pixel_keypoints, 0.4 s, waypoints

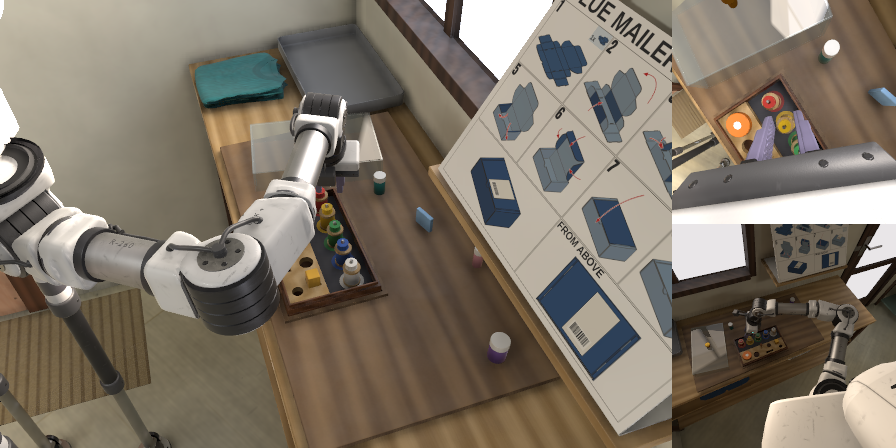R -12 -72 1144, 4 42 91, 100 1 -5, 28. Base. Camera 877, -3 -70 -71

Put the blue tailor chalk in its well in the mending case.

R555383518540458498559448509 B500500500
